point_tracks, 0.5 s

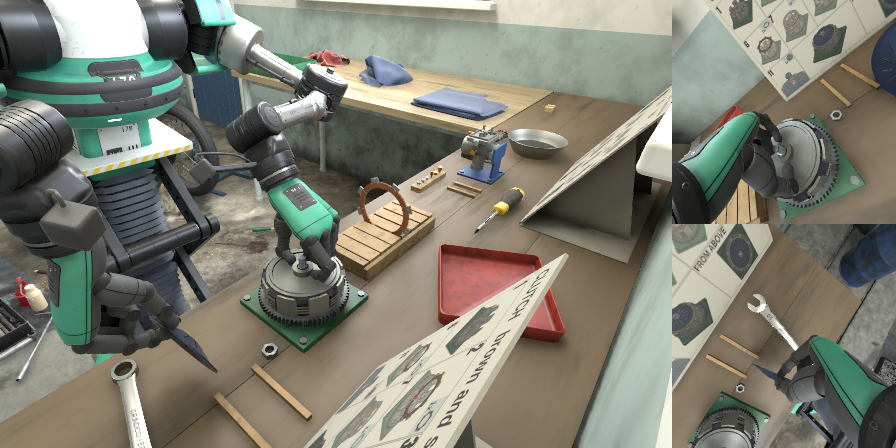R -185 111 422, 50 39 78, -50 86 -10, 0, tips 16 41 123, 16 54 124, 7 45 63, -10 43 56, -22 42 51. L -48 73 585, 0 85 53, -75 -35 56, 23, tips 16 -20 107, 17 -73 108, 6 -43 74, -10 -40 66, -21 -39 60. Base. Camera 436, 0 -84 -54
0: (45.0, 299.2, 0.329)
1: (169.2, 316.9, 0.423)
2: (159.1, 333.2, 0.421)
3: (0.016, 0.041, 0.123)
4: (0.016, 0.054, 0.124)
5: (0.007, 0.045, 0.063)
6: (-0.010, 0.043, 0.056)
7: (-0.022, 0.042, 0.051)
10: (299.4, 201.5, 0.522)
11: (293.6, 265.6, 0.597)
12: (313.5, 277.6, 0.573)
13: (0.016, -0.020, 0.107)
14: (0.017, -0.073, 0.108)
15: (0.006, -0.043, 0.074)
16: (-0.010, -0.040, 0.066)
17: (-0.021, -0.039, 0.060)
base: (0.000, 0.000, 0.000)

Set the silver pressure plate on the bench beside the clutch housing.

0: (46.6, 300.4, 0.329)
1: (170.5, 317.5, 0.423)
2: (160.4, 333.8, 0.421)
3: (0.017, 0.048, 0.121)
4: (0.018, 0.048, 0.122)
7: (-0.021, 0.041, 0.051)
10: (298.9, 202.4, 0.522)
11: (294.8, 267.1, 0.596)
12: (311.3, 277.2, 0.576)
13: (0.017, -0.027, 0.107)
14: (0.017, -0.069, 0.108)
17: (-0.022, -0.039, 0.059)
